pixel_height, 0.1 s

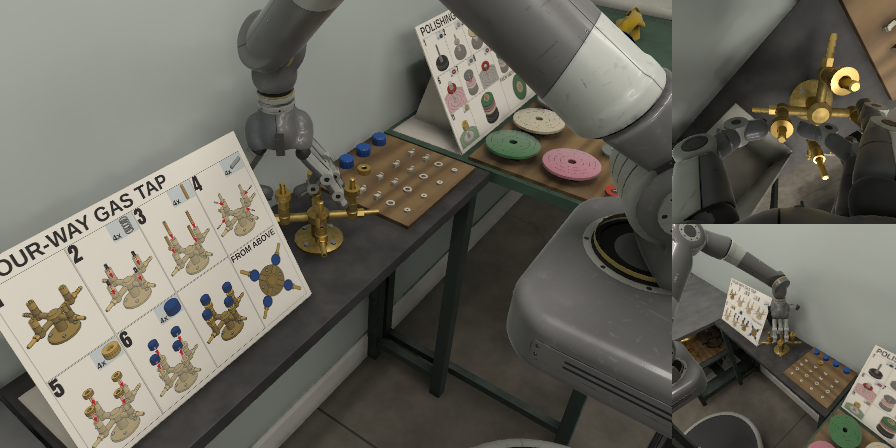R -94 620 891, 1 100 0, 99 -1 11, 34, tips 0 -31 158, 30 101 173, 0 26 160, -30 101 174. Base. Camera 727, 0 61 79, 100 0 0

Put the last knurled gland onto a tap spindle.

R283194108500500500502t500500500i500518488m500502500r500516489 B500500500
